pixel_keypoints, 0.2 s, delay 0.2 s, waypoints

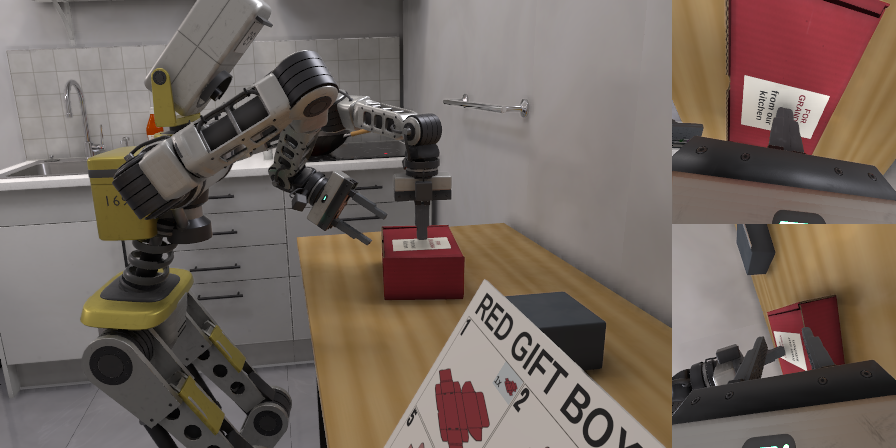R 72 6 1087, 82 54 -18, -49 83 26, 50. L 175 19 1132, 4 97 26, 100 -2 -7, 0. Base. Camera 428, -4 -96 -26

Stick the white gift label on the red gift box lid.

R483457477543485476525530476 L582436504587521503577521504
